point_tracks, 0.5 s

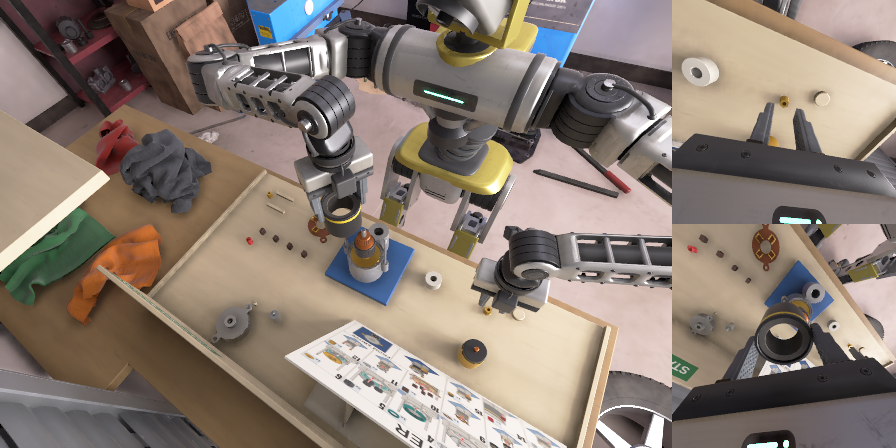R 8 -34 601, 11 54 83, 91 -40 14, 71. L 313 158 673, 11 54 84, 90 31 -32, 28. Base. Camera 1586, -11 -54 -83
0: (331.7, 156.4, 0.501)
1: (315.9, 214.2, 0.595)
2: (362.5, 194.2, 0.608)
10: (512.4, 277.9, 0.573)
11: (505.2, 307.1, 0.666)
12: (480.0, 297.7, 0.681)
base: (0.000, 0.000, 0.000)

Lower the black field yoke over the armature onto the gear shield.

0: (357.7, 162.9, 0.496)
1: (341.0, 218.8, 0.591)
2: (380.8, 201.1, 0.602)
10: (512.4, 277.8, 0.574)
11: (505.2, 306.9, 0.666)
12: (480.0, 297.6, 0.681)
